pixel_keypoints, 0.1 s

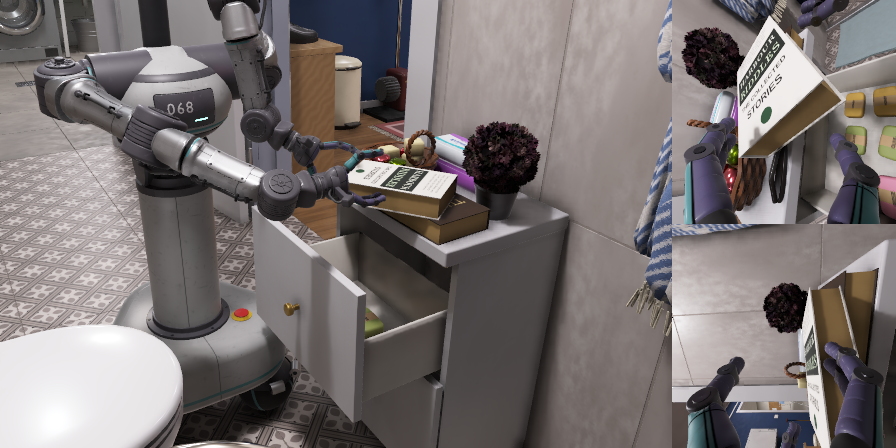R 68 -79 1022, 91 -20 36, 3 90 43, 65, tips 0 -39 96, 8 38 97, -8 38 97. L 12 -93 1137, 85 52 9, -52 85 -3, 77, tips 0 44 96, 8 -44 97, -8 -44 97. Camera 750, 1 -90 -44

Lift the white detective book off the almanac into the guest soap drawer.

R472448502539388501540465503t500500500i500500500m500500500 L447382511496459508517391500t500496500i500504500m500503500
